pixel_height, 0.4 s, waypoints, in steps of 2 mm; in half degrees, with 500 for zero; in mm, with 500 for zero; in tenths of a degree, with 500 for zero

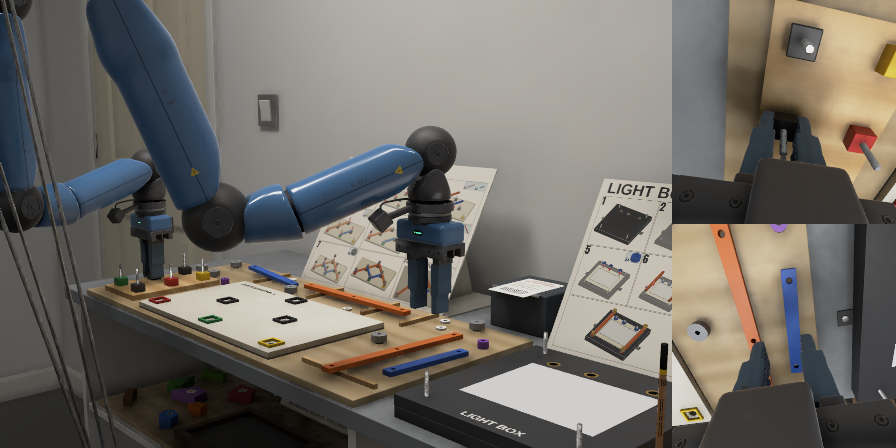R 135 315 1192, 0 100 0, 65 0 -76, 32. L -392 378 1711, 0 100 0, 65 0 -76, 21. Base. Camera 1248, 0 16 99, 100 1 0

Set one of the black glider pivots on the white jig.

R428301467500500500501 L152265441500500500479 B500500500
